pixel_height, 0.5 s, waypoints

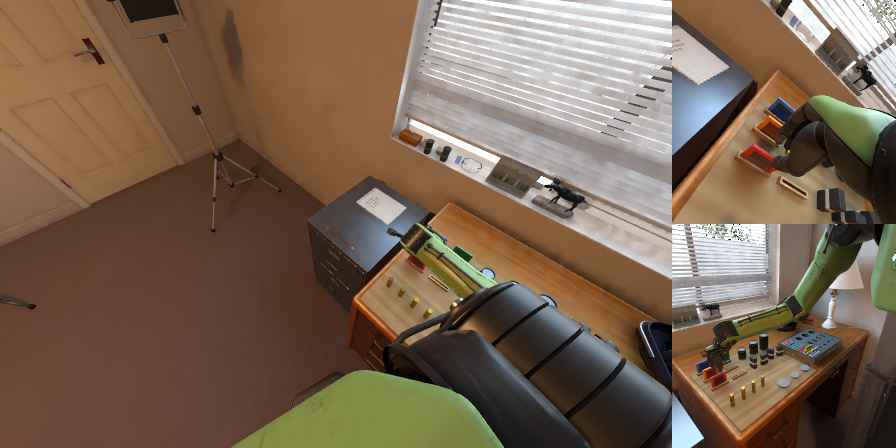R 295 707 427, 10 99 -4, 72 -4 70, 17, tips 14 31 124, 24 63 126, 6 63 125, -10 40 66. Base. Head -28 52. Camera 812, 0 79 62, 100 0 0

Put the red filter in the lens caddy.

R418257072498500505491t501504500i500493500m500495500r500500500 B500500500 E501500
